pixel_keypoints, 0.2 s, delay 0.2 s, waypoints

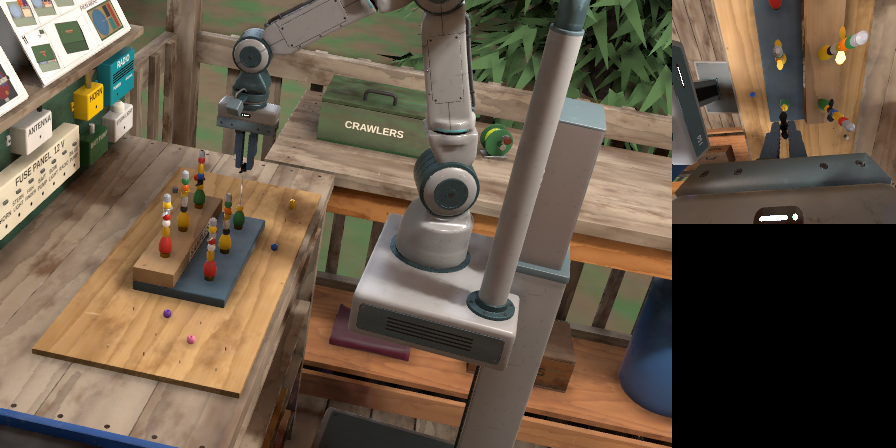R -178 -122 1587, -13 87 48, -98 -19 8, 11. Base. Camera 865, 14 -87 -48

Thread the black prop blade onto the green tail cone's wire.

R413323501413410501403407501 B500500500
